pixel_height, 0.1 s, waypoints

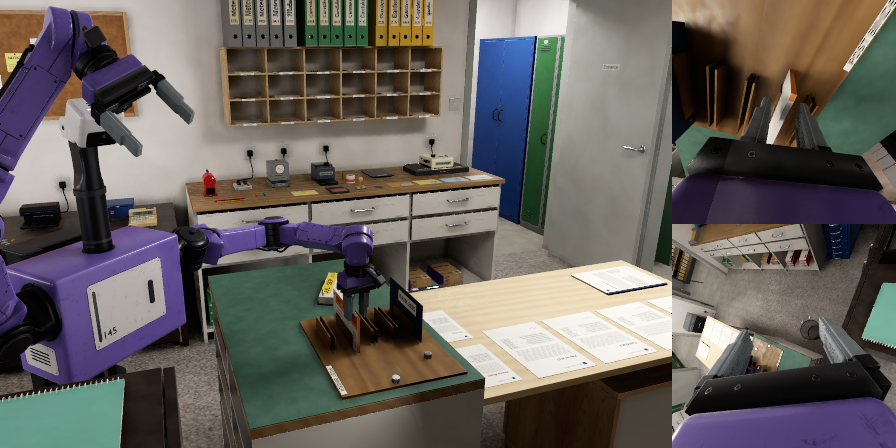R -272 106 845, 70 67 -24, -60 38 -70, 94. L 47 667 1331, -2 100 7, -88 1 -47, 36. Base. Camera 782, 0 30 96, 100 1 0

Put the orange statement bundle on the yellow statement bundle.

R160128676 L354323079499520501500 B500500500
